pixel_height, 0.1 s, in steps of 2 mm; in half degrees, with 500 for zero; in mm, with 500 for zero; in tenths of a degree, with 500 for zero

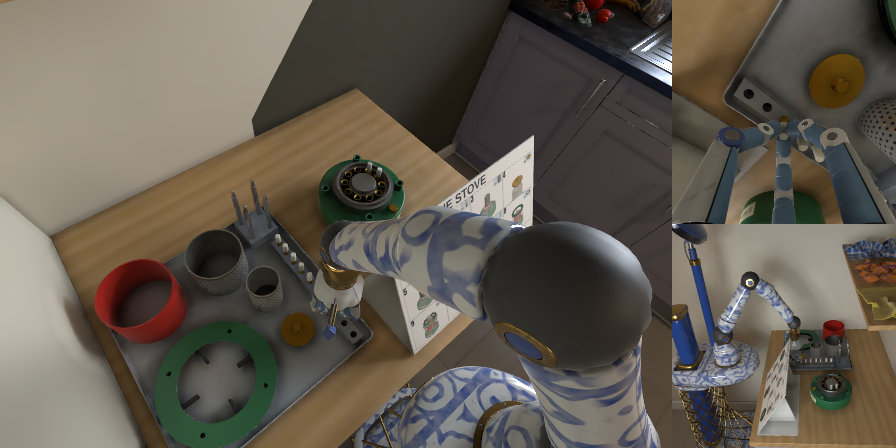R 39 725 265, 0 100 -1, -75 1 66, 6, tips 0 -12 146, 9 5 145, -10 5 145. Base. Camera 1636, 4 84 54, 100 -5 0

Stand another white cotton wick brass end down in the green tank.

R335301467500500500494t500508496i489493493m511494494 B500500500
